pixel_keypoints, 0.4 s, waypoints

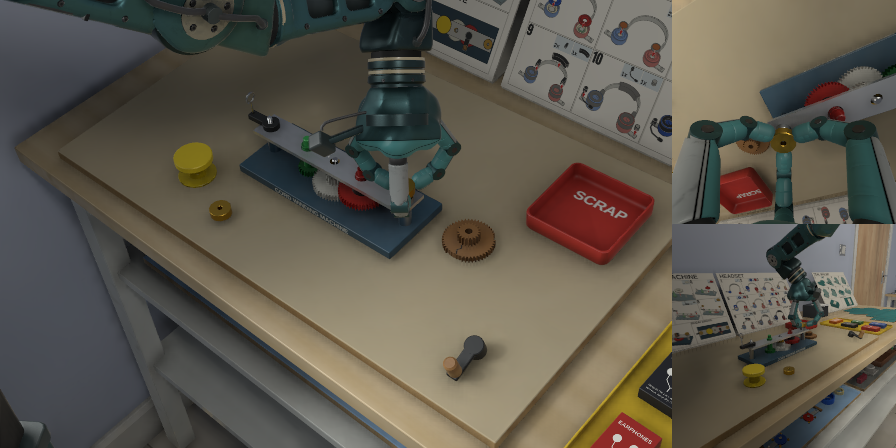R 78 -35 1154, 10 69 72, 8 -73 68, 23, tips 0 -20 136, 16 10 135, -17 10 135. Base. Camera 894, -9 -68 -72

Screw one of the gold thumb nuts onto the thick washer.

R560337500578472501553437500t500498500i503501501m498501500 B500500500
